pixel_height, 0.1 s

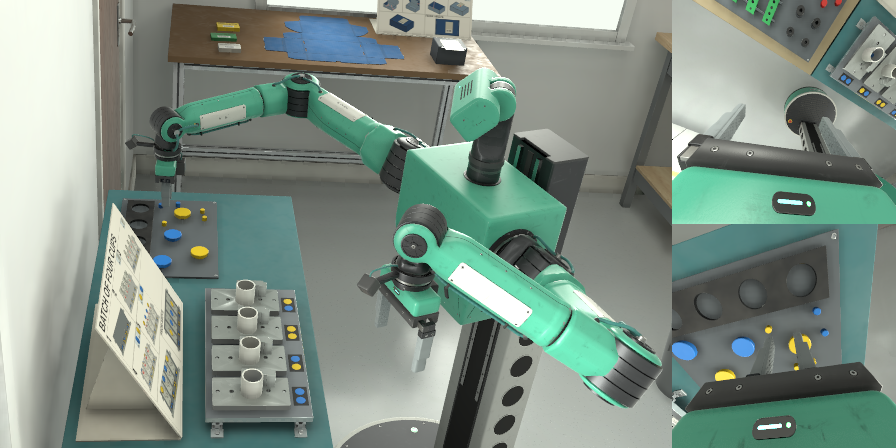R -303 1162 1986, 0 100 0, -6 0 100, 29. L 207 892 1139, 0 100 0, -45 0 89, 110. Camera 1228, 6 51 86, 99 -12 0

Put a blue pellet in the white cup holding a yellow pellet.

R160192055500501501500 L399340337500500500500
